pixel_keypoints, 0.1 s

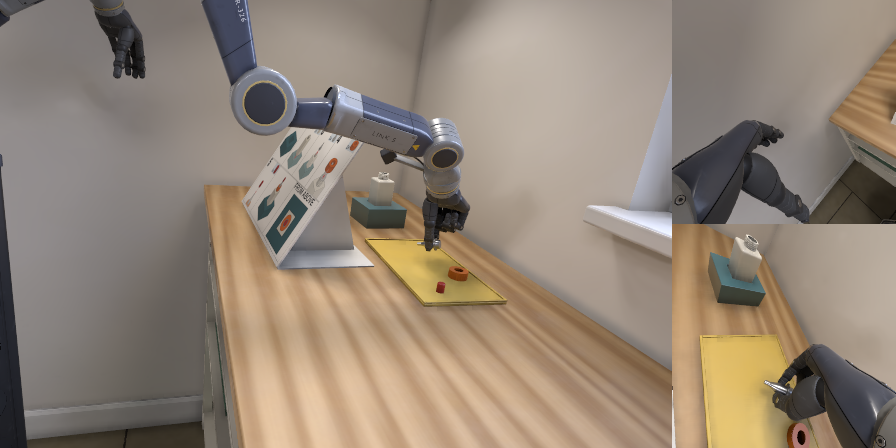R 192 37 945, -12 94 30, 50 -21 84, 3, tips 15 34 124, 16 59 125, 6 44 63, -10 42 56, -22 41 51. L -466 -340 1062, -11 95 30, -1 30 -95, 96, tips 15 12 123, 21 -106 124, 4 -106 125, -13 -107 122, -28 -104 102. Base. Camera 1184, 12 -95 -30

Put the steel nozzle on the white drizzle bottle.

R608441481595531485598529479t501514496i502488496m500501500r500500500l501500500 L293188500 B500500500
